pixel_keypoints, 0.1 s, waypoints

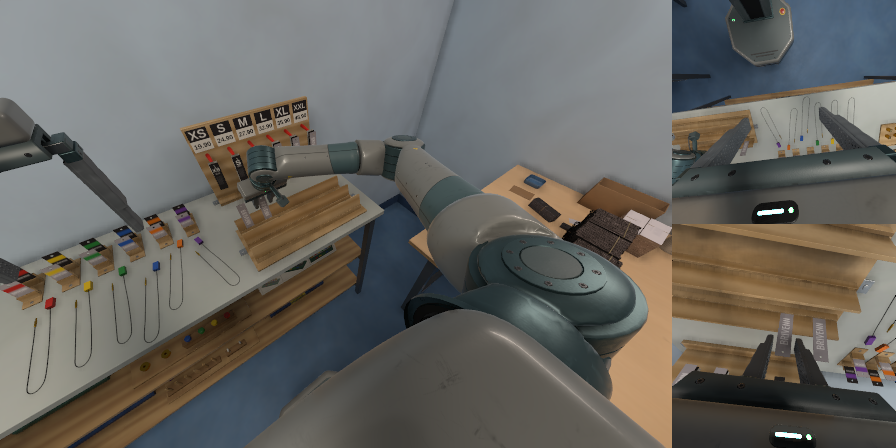R -251 -77 769, -31 25 92, -81 44 -39, 39. L -354 27 304, 0 66 75, -80 45 -39, 128. Base. Camera 620, 0 -66 -75

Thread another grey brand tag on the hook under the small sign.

R427445506434461505418471505 L137418499164572500302493500 B500500500
